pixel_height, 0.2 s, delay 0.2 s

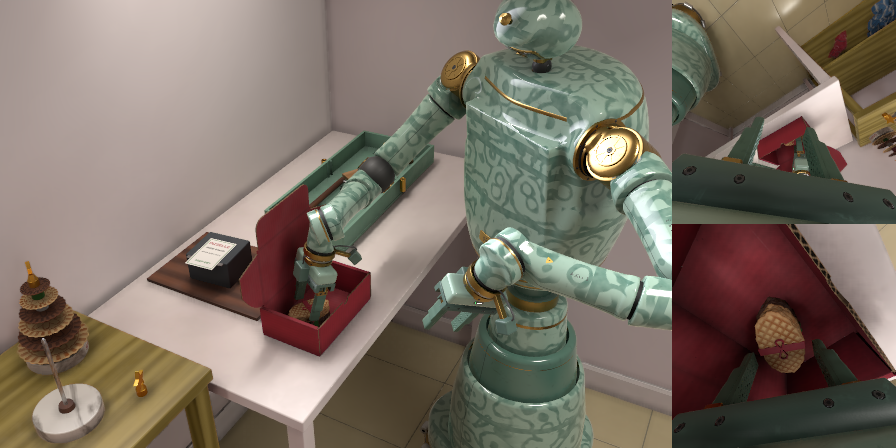R -107 992 1228, -25 97 -7, 45 5 -89, 70. L 158 833 967, -43 87 26, -89 -36 -27, 51. Base. Camera 1048, -2 54 84, 100 4 0

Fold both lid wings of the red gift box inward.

R313282109491500513500 L443321215 B500500500
